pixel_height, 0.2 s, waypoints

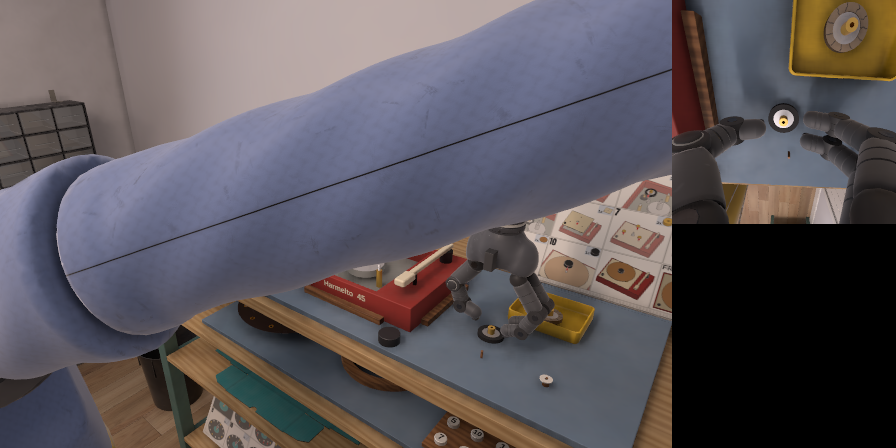R 251 467 659, -1 100 0, 75 1 -66, 42, tips 0 -33 159, 15 32 160, -15 31 160. Base. Camera 506, -1 39 92, 100 3 0

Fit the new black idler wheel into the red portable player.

R490328027500500500501t500500500i500500500m500500500 B500500500
